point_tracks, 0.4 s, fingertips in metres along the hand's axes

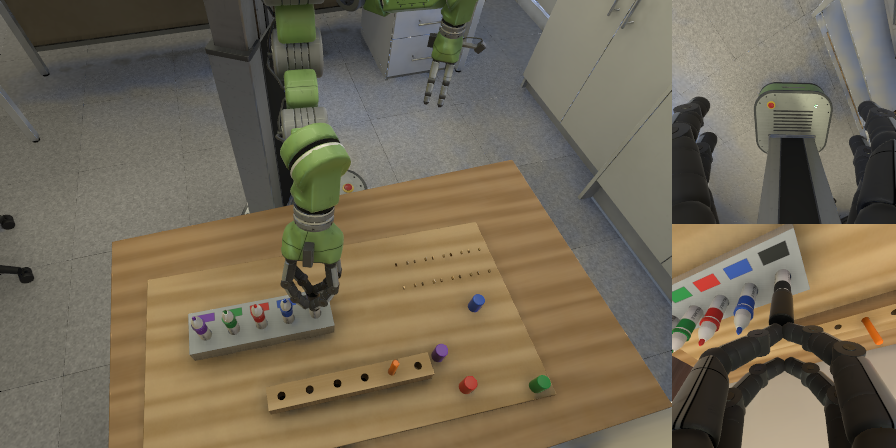R -41 118 715, -5 82 57, 99 11 -7, 0, tips 18 -7 146, 18 5 146, -18 6 146, -18 -6 146. L 276 -383 1155, -2 55 84, -26 80 -53, 126, tips 18 74 147, 18 -74 147, -18 -74 147, -18 74 147. Base. Camera 831, 2 -55 -84
0: (312.3, 235.8, 0.647)
1: (304.7, 292.6, 0.716)
2: (316.5, 294.1, 0.714)
3 thumb: (0.018, -0.007, 0.146)
4 index: (0.018, 0.005, 0.146)
5 middle: (-0.018, 0.006, 0.146)
6 ring: (-0.018, -0.006, 0.146)
10: (447.3, 41.9, 1.055)
11: (432.9, 99.4, 1.116)
12: (440.2, 65.5, 1.194)
13 thumb: (0.018, 0.074, 0.147)
14 index: (0.018, -0.074, 0.147)
15 middle: (-0.018, -0.074, 0.147)
16 ring: (-0.018, 0.074, 0.147)
base: (0.000, 0.000, 0.000)

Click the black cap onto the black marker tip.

0: (313.0, 242.5, 0.664)
1: (305.5, 296.9, 0.733)
2: (317.0, 298.3, 0.732)
3 thumb: (0.019, 0.005, 0.141)
4 index: (0.018, -0.012, 0.139)
5 middle: (-0.018, -0.011, 0.138)
6 ring: (-0.018, 0.011, 0.138)
10: (447.3, 42.0, 1.054)
11: (432.9, 99.5, 1.116)
12: (440.2, 65.6, 1.194)
